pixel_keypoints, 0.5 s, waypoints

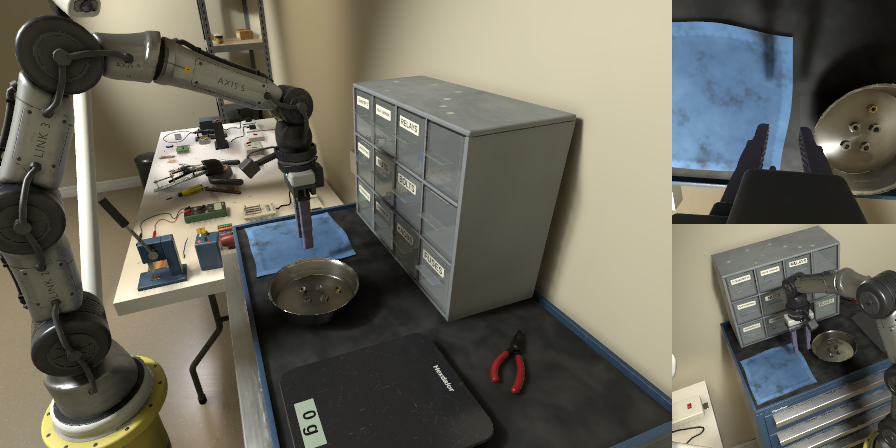R -57 23 719, 6 87 48, 31 44 -84, 31. Camera 435, -5 -87 -49

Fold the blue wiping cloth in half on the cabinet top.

R465467538467540534474561537
